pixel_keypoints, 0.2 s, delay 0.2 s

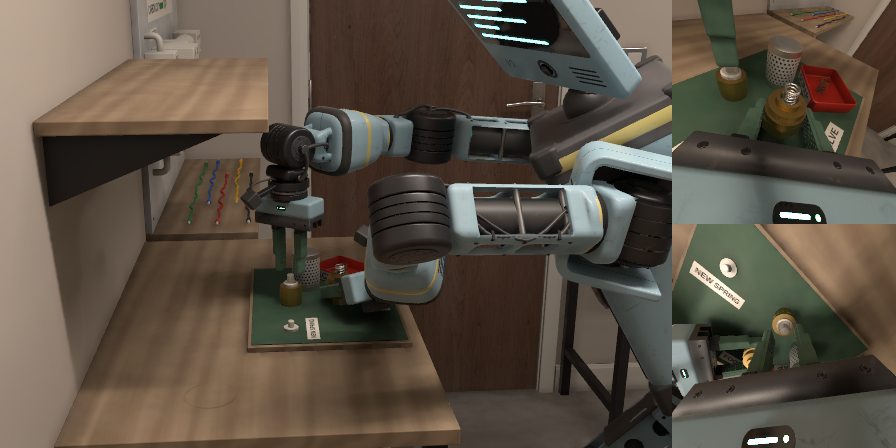R -79 70 1457, 0 96 29, -86 -14 49, 28. L 7 113 1485, -54 14 83, 82 -16 55, 49. Base. Camera 1423, 0 -96 -29

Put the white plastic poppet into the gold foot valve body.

R452471504465574504442567503 L542586500517589498489599502 B500500500
